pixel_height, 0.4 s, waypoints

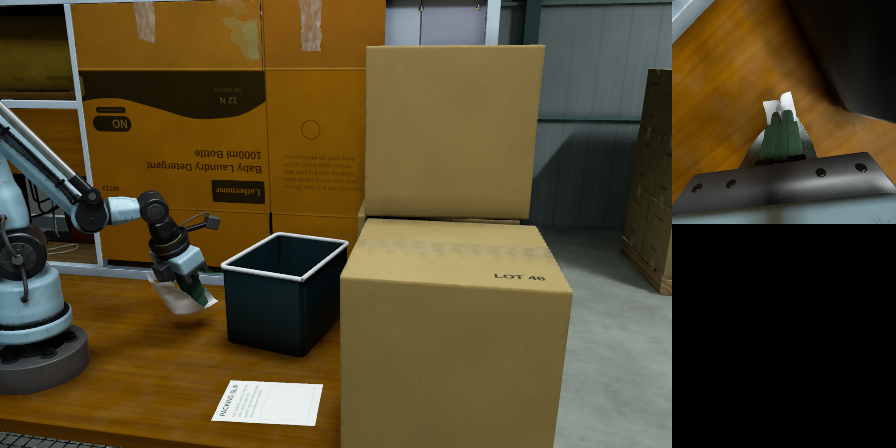R -266 438 981, 23 94 27, 76 0 -65, 2. Camera 494, 0 28 96, 100 0 0

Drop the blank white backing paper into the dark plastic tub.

R195227200507502494502
